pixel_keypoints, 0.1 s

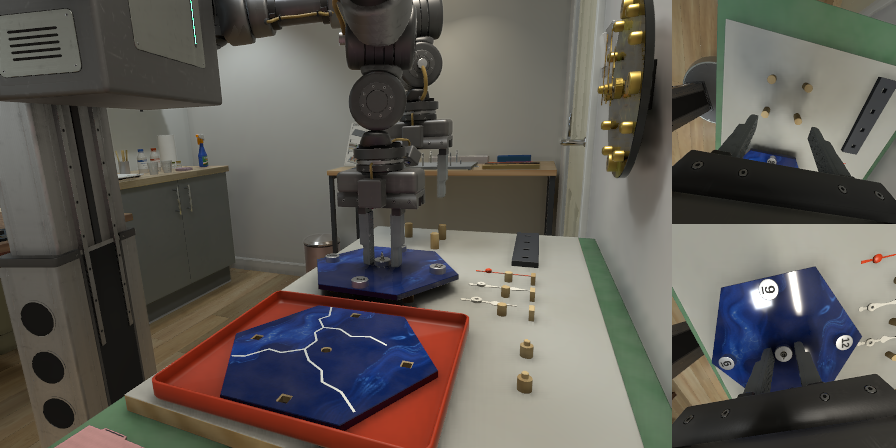R 66 45 588, 5 97 22, 91 5 -42, 30. L 148 -61 750, 6 97 22, 90 5 -43, 70. Base. Camera 234, -5 -97 -22

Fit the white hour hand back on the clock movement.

R543419500528549477562544523 L580346500 B500500500
